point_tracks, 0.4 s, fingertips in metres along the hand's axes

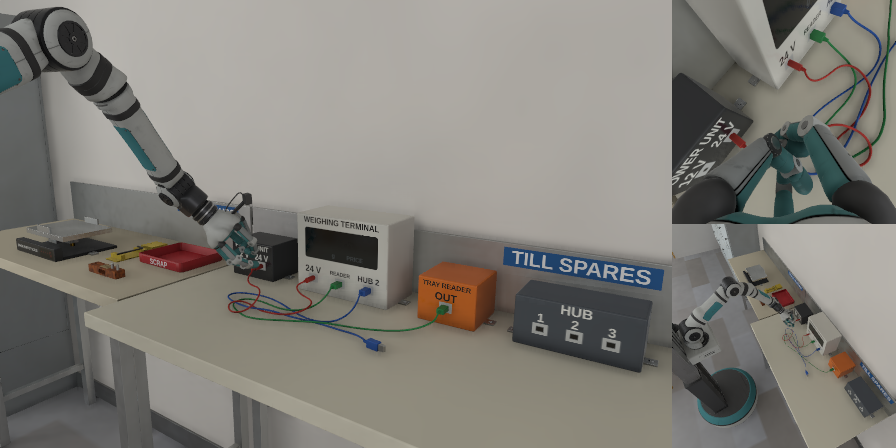R -196 82 1247, 70 66 27, -56 75 -36, 34, tips 0 31 93, -8 1 129, 13 18 147, -13 18 147, 18 7 110. Base. Camera 438, 0 -98 -21
0: (218.5, 224.1, 1.215)
1: (262.4, 247.7, 1.257)
2: (248.9, 264.6, 1.237)
3 thumb: (0.000, 0.031, 0.093)
4 index: (-0.008, 0.001, 0.129)
5 middle: (0.013, 0.018, 0.147)
6 ring: (-0.013, 0.018, 0.147)
7 little: (0.018, 0.007, 0.110)
base: (0.000, 0.000, 0.000)

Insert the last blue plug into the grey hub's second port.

0: (237.9, 226.0, 1.158)
1: (284.1, 253.0, 1.175)
2: (268.7, 269.5, 1.169)
3 thumb: (0.000, 0.028, 0.101)
4 index: (-0.019, 0.006, 0.114)
7 little: (0.019, 0.006, 0.110)
